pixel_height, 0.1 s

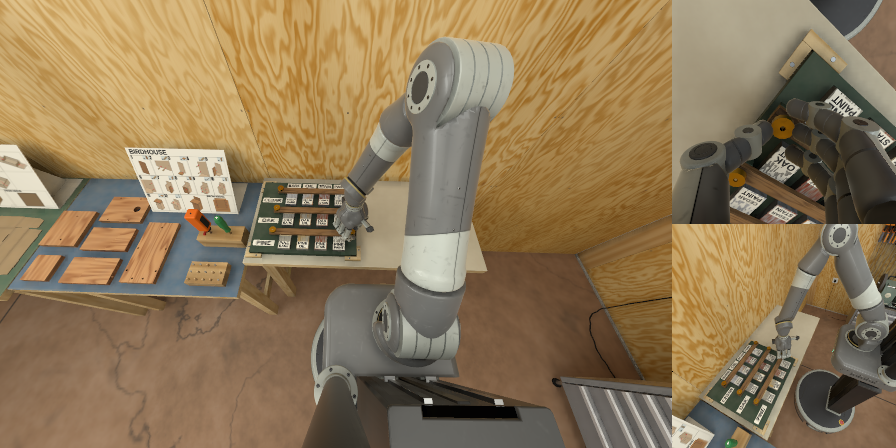R 62 805 438, 0 100 0, -84 0 -55, 21, tips 0 -25 176, 30 11 176, 0 19 178, -30 13 176. Base. Camera 879, 0 87 50, 100 0 0

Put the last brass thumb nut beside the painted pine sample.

R350229073499553500485t500508498i500500500m500490497r500500500 B500500500
